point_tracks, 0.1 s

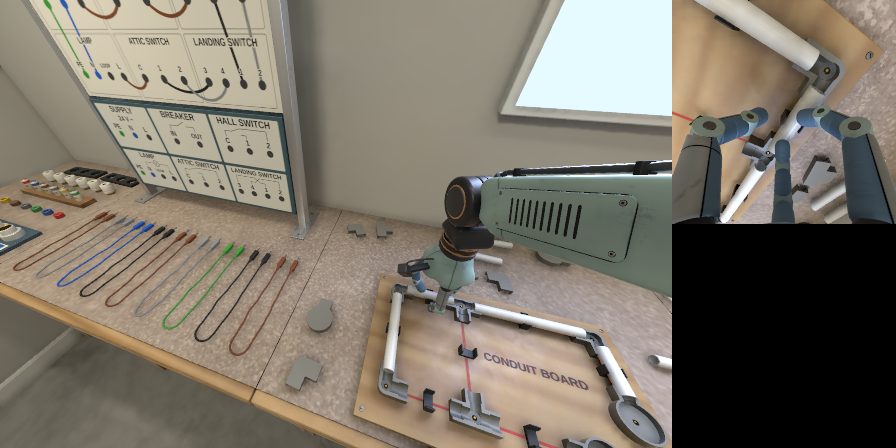R 210 155 488, 1 75 67, 30 -64 71, 36, tips 0 -28 146, 22 11 144, -23 11 144. Base. Camera 484, 0 -76 -65
0: (449.6, 258.8, 0.408)
1: (431.6, 305.5, 0.468)
2: (431.5, 283.4, 0.508)
3: (0.000, -0.028, 0.146)
4: (0.022, 0.011, 0.144)
5: (-0.023, 0.011, 0.144)
base: (0.000, 0.000, 0.000)

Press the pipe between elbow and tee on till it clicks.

0: (445.8, 265.0, 0.423)
1: (428.9, 311.7, 0.478)
2: (428.9, 287.9, 0.523)
4: (0.024, 0.014, 0.147)
5: (-0.025, 0.015, 0.147)
